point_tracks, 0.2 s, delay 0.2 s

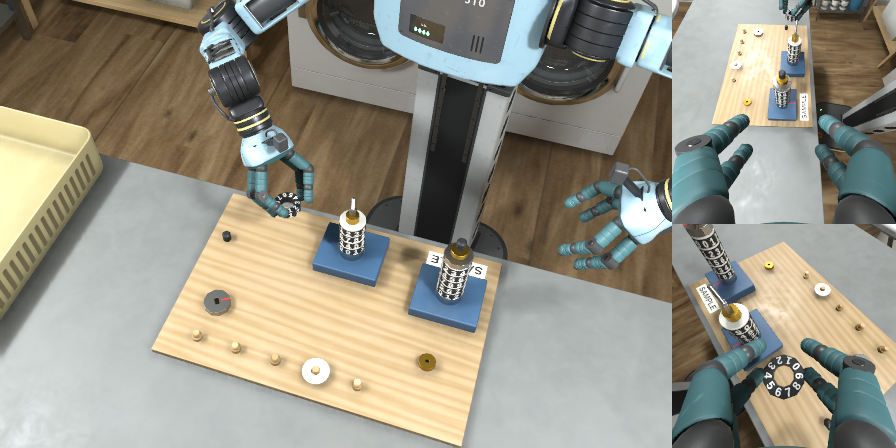R -78 -38 1206, 39 87 30, -80 48 -36, 34, tips 19 -26 131, 19 25 131, -19 28 132, -19 -29 132. L 351 11 1024, -63 30 72, 28 -77 57, 71, tips 19 44 131, 19 -44 131, -19 -44 131, -19 44 131. Camera 1111, 0 -59 -81
0: (259.8, 137.1, 1.170)
1: (302.4, 193.5, 1.216)
2: (276.1, 208.5, 1.196)
3: (0.019, -0.026, 0.131)
4: (0.019, 0.025, 0.131)
5: (-0.019, 0.028, 0.132)
6: (-0.019, -0.029, 0.132)
10: (656.3, 204.8, 0.938)
11: (579.8, 207.0, 1.050)
12: (574.1, 256.1, 0.998)
13: (0.019, 0.044, 0.131)
14: (0.019, -0.044, 0.131)
15: (-0.019, -0.044, 0.131)
16: (-0.019, 0.044, 0.131)

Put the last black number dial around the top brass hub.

0: (277.3, 122.7, 1.106)
1: (329.0, 170.4, 1.167)
2: (310.4, 191.9, 1.140)
4: (0.019, 0.026, 0.131)
5: (-0.019, 0.015, 0.129)
6: (-0.019, -0.015, 0.129)
10: (656.5, 204.9, 0.938)
11: (580.0, 207.0, 1.050)
12: (574.4, 256.2, 0.998)
14: (0.019, -0.044, 0.130)
15: (-0.019, -0.043, 0.132)
16: (-0.019, 0.043, 0.132)
